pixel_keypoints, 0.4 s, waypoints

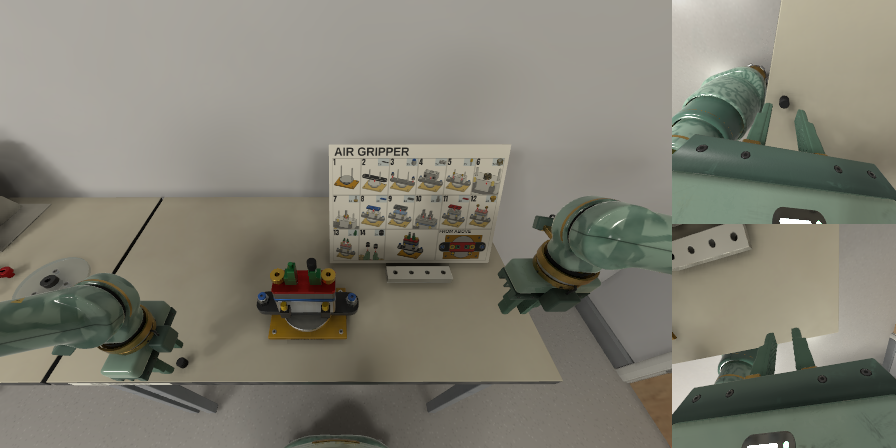R 321 148 474, 0 67 74, 100 -1 1, 23. L -311 248 495, 0 66 75, 0 -75 66, 33. Base. Head 0 48. Camera 593, 0 -67 -74

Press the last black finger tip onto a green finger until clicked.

R717568500 L301662508341674507331719507
